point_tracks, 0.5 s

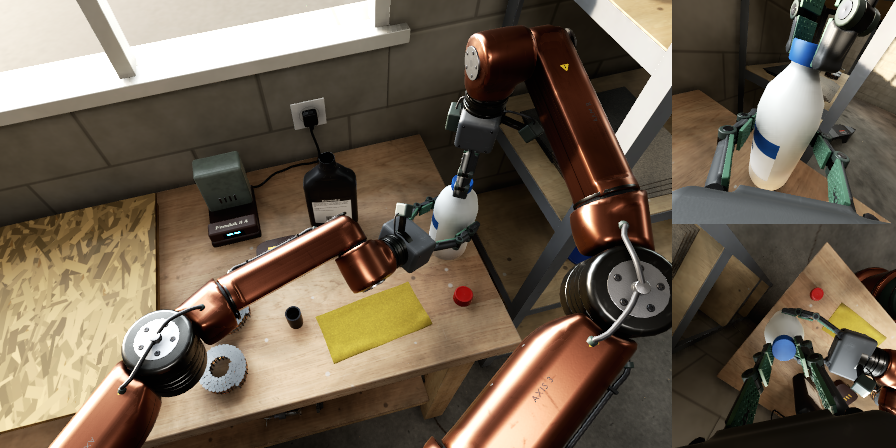R 242 -85 847, 6 56 83, -34 79 -51, 38. L 248 -18 943, 75 -37 55, 64 61 -47, 84. Camera 904, -7 -56 -82
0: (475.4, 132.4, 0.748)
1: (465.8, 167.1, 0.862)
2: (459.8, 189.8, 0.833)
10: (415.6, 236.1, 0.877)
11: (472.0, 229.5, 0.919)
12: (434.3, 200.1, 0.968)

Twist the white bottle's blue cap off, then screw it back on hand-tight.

0: (475.2, 132.0, 0.751)
1: (467.4, 163.6, 0.869)
2: (458.0, 193.5, 0.830)
10: (417.1, 236.2, 0.878)
11: (477.2, 231.9, 0.916)
12: (431.0, 196.6, 0.974)
